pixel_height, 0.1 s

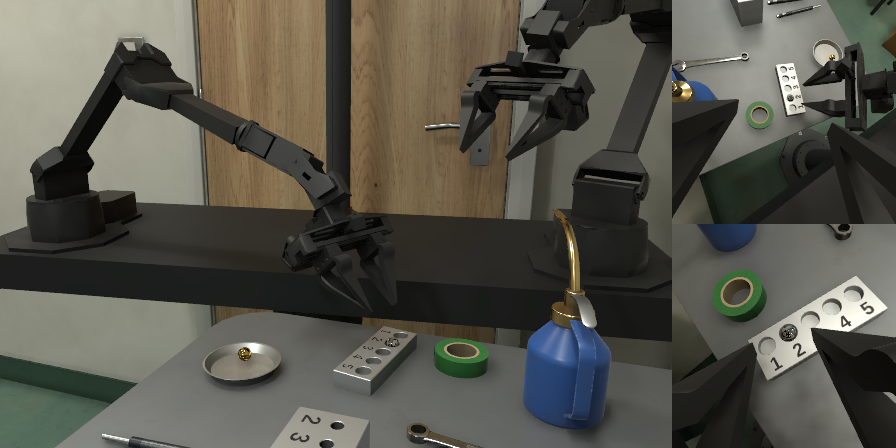R 49 268 648, 45 74 -50, -75 0 -66, 41. L 178 83 661, -52 78 -35, -58 -2 81, 66. Camera 333, 0 25 97, 100 0 0

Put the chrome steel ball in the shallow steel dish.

R377304060500500500500
